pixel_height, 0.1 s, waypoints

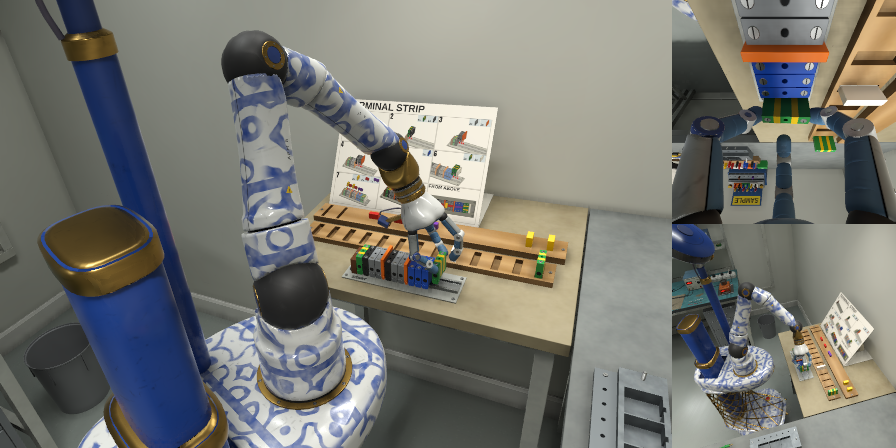R 171 597 831, 40 89 -20, 79 -23 57, 42, tips 0 -34 147, 29 21 147, -15 9 142. Base. Camera 675, -5 51 86, 100 9 0

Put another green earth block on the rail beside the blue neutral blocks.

R441261067499496502485t500513496i490482494m500500499 B500500500
